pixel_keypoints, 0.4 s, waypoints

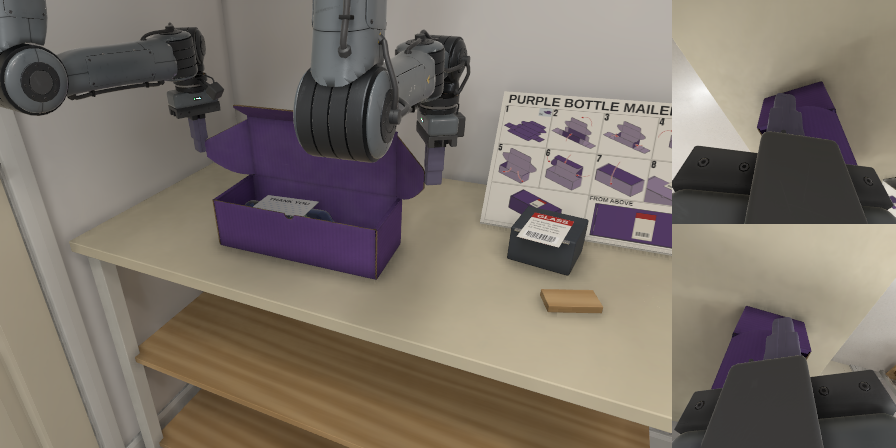R 175 -84 935, 3 88 47, 8 47 -88, 0. L -296 -172 1131, 3 88 47, 81 -30 50, 0. Base. Camera 567, -3 -88 -47

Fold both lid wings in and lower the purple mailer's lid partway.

R623321538612407553625424519 L363290548383365551358372540 B500500500
